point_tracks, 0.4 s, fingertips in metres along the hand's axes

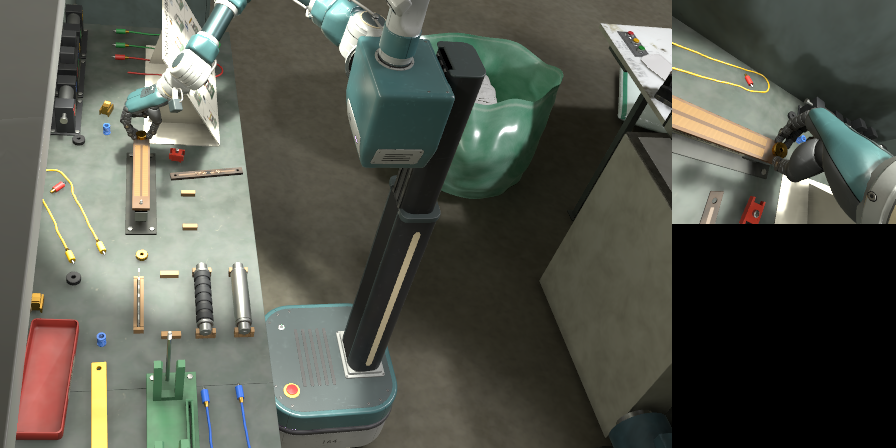R -464 -217 1897, -18 67 72, -98 -12 -13, 18, tips 15 30 124, 25 63 126, 7 63 125, -10 40 63, -21 39 56. Base. Camera 1389, 18 -68 -72
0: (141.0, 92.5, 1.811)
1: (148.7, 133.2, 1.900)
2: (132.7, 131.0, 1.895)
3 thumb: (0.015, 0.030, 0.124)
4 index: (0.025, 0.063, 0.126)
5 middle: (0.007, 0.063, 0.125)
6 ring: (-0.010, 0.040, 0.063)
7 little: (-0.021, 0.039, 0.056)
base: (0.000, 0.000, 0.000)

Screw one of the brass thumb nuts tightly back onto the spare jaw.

0: (139.9, 93.0, 1.809)
1: (143.0, 134.9, 1.892)
2: (136.9, 129.8, 1.900)
3 thumb: (0.017, 0.046, 0.119)
4 index: (0.023, 0.053, 0.123)
5 middle: (0.006, 0.054, 0.122)
6 ring: (-0.010, 0.040, 0.060)
7 little: (-0.021, 0.039, 0.054)
